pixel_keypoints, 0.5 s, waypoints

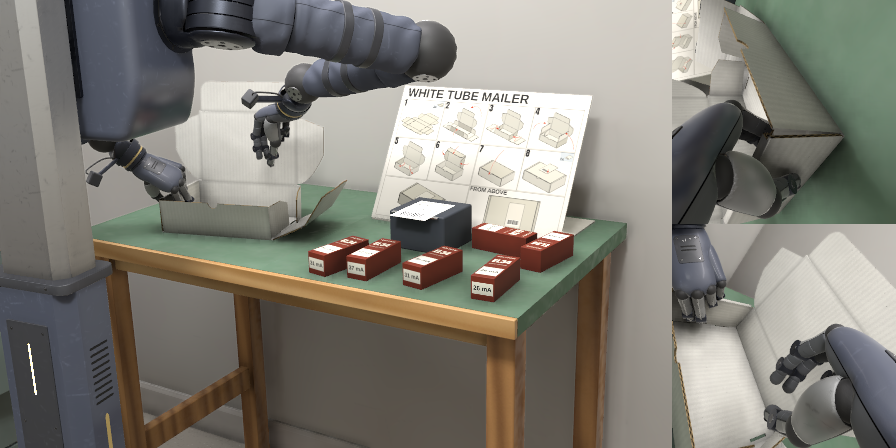R -139 -136 1866, -9 86 50, -48 -47 74, 19, tips 15 30 124, 24 64 125, 6 64 126, -10 41 66, -22 39 60. L -342 -29 1990, 20 68 71, -93 -10 35, 3, tips 15 -38 123, 24 -56 124, 7 -56 123, -10 -43 55, -22 -41 51. Base. Camera 1355, -4 -96 -28

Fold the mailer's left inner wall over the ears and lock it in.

R467318494467407495459394496i500500500m500501500r500500500l500500500 L317439505332499502344499501t500503500i500497500m500498500r500500501l501500501 B500500500
